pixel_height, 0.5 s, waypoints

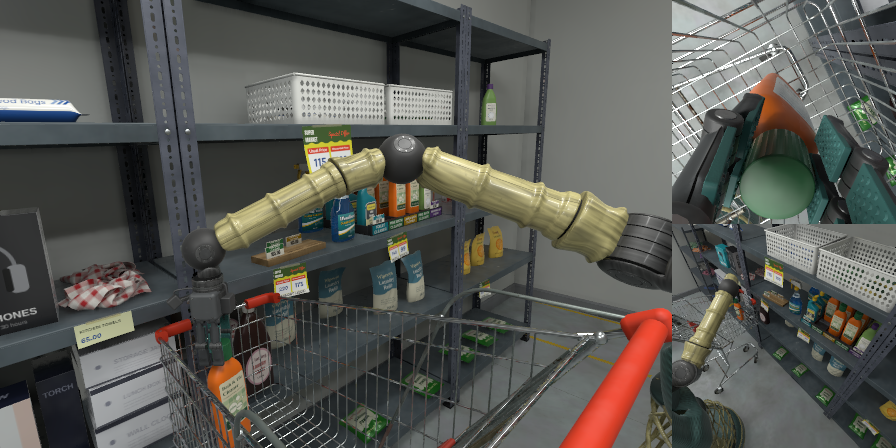R -278 430 752, 0 100 0, 7 0 100, 40. Base. Camera 709, -1 21 98, 100 4 0

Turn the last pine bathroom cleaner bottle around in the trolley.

R217356262501529500490 B500500500
